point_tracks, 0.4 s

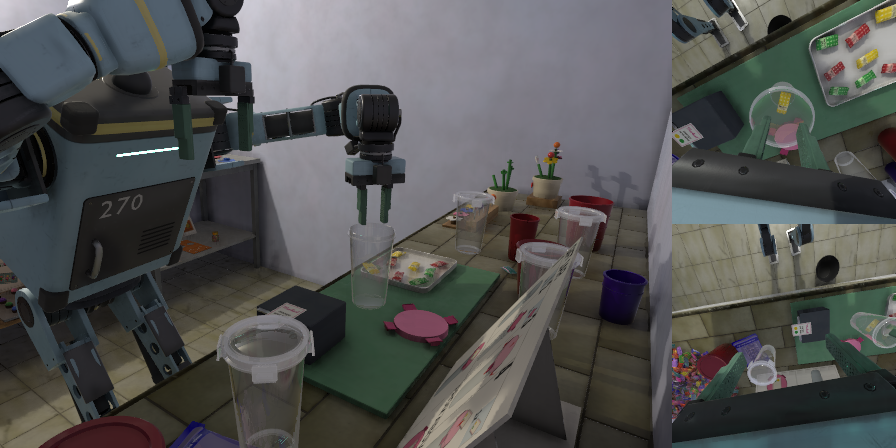R -175 -115 648, -2 96 29, 50 -24 83, 110. L 77 -13 893, -1 96 29, 95 -8 30, 37. Base. Camera 450, 2 -96 -29
0: (212.3, 59.8, 0.613)
1: (182.7, 150.2, 0.594)
2: (246.4, 142.0, 0.702)
10: (374.6, 158.0, 0.859)
11: (385.1, 215.5, 0.902)
12: (359.4, 217.6, 0.885)
base: (0.000, 0.000, 0.000)

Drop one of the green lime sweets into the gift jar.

0: (212.3, 59.7, 0.613)
1: (182.7, 150.1, 0.594)
2: (246.4, 142.0, 0.702)
10: (380.4, 154.3, 0.869)
11: (390.7, 211.5, 0.911)
12: (365.0, 213.2, 0.896)
